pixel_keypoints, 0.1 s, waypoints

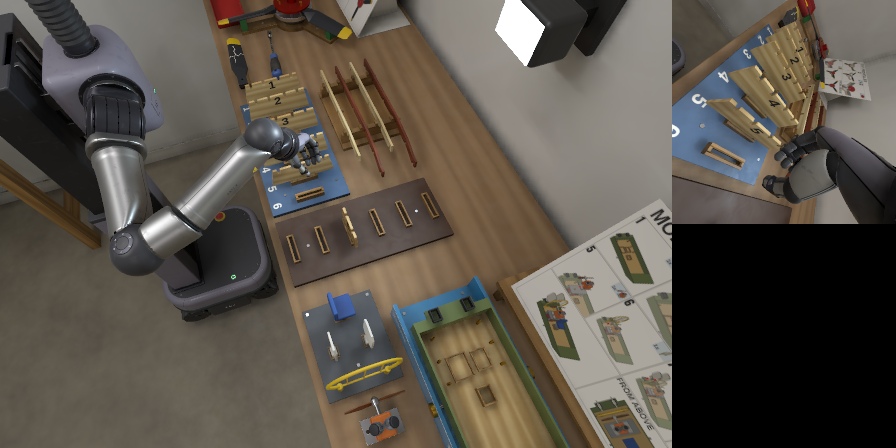R -64 -131 895, 38 58 72, 12 -80 58, 21, tips 13 23 105, 17 56 105, 3 57 105, -10 57 102. Base. Camera 843, -4 -47 -88

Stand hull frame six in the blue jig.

R454359493474432488481410491t500500500i500501500m500500500r500500500 B500501500
